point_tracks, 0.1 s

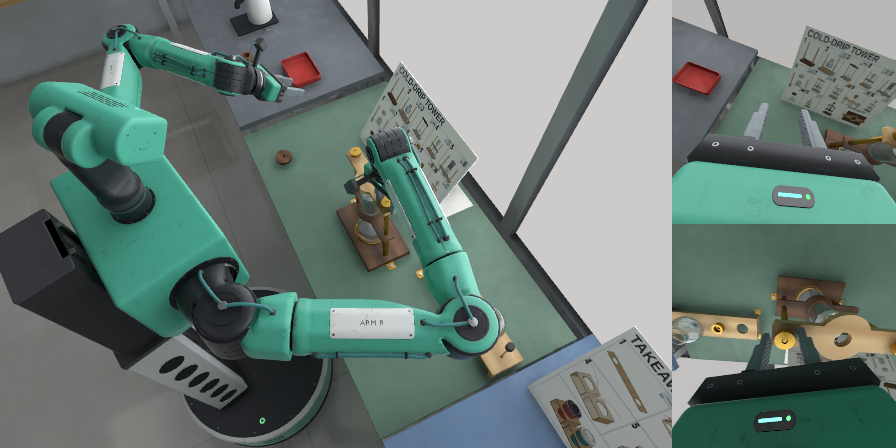R 123 -51 1072, 9 48 87, -64 -64 42, 39. L -116 -376 1221, 67 -11 74, 60 67 -44, 46. Base. Camera 1215, -8 -49 -87
0: (386.9, 173.0, 0.967)
1: (394.7, 209.6, 1.059)
2: (377.9, 194.5, 1.084)
10: (257.8, 80.6, 1.132)
11: (299.3, 92.6, 1.206)
12: (286.0, 79.8, 1.235)
base: (0.000, 0.000, 0.000)

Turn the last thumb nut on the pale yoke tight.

0: (387.1, 172.8, 0.967)
1: (397.7, 205.1, 1.065)
2: (374.6, 198.4, 1.079)
10: (257.7, 80.7, 1.132)
11: (299.3, 92.7, 1.206)
12: (286.0, 79.9, 1.235)
